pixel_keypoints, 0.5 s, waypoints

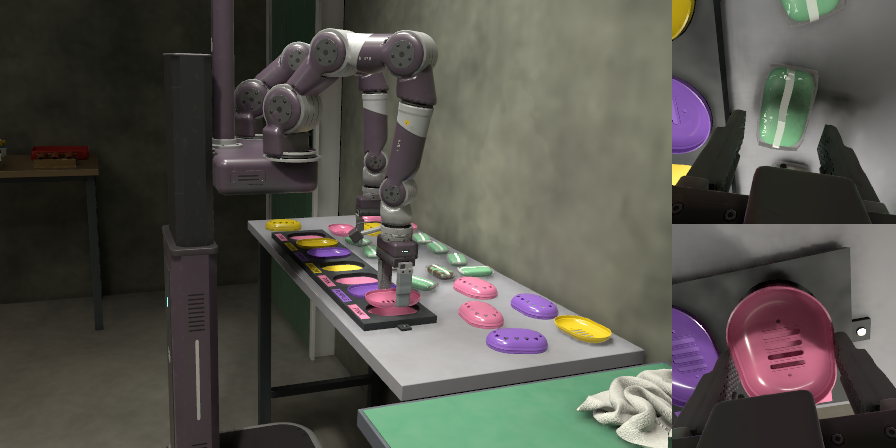R 123 149 1410, -3 97 23, 33 23 -92, 84. L 104 44 1845, -3 97 24, 98 -2 21, 66. Base. Camera 520, 3 -97 -23

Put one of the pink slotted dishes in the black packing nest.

R558536504545603507567630501 L535474508545535507523536509 B500500500
